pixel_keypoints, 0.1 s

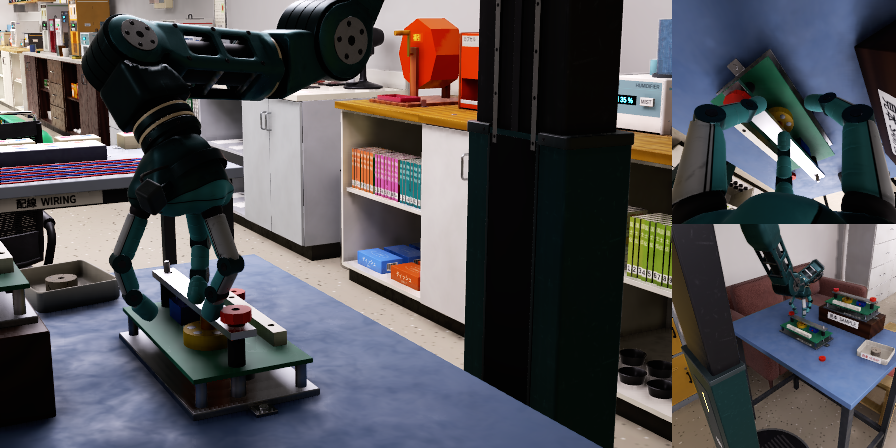R -146 74 910, 1 98 22, -80 -13 59, 53, tips 0 -32 152, 31 18 152, -31 18 152. Base. Camera 1202, -1 -98 -21

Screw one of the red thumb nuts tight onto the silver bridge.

R348430507381620506326600508t500496501i500500500m500500500 B500500500
